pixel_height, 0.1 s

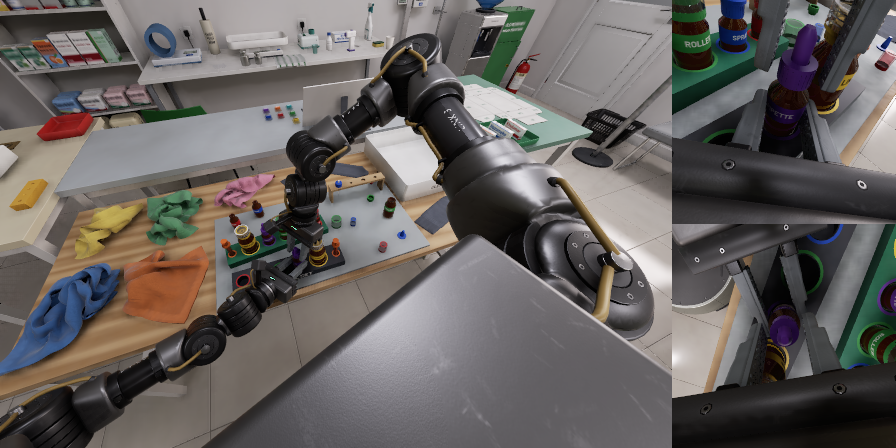R -109 536 333, -20 96 -18, -80 -6 59, 35. L -112 583 330, 50 31 81, 85 0 -52, 31. Base. Head -36 51. Camera 636, 0 78 63, 100 0 0

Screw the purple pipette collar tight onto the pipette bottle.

R296251099515459496500 L297261052500500500490 B500500500
